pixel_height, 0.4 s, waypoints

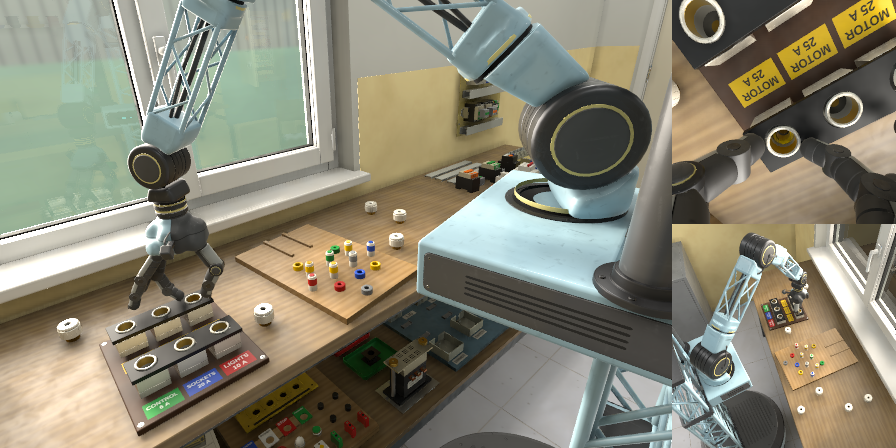R -331 465 721, 0 100 0, -99 0 -11, 33, tips 0 -31 176, 30 106 170, 0 26 177, -30 110 169. Camera 544, -2 41 91, 100 5 0

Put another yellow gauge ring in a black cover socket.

R210268107500499500503t500500500i500517488m500503500r500515488
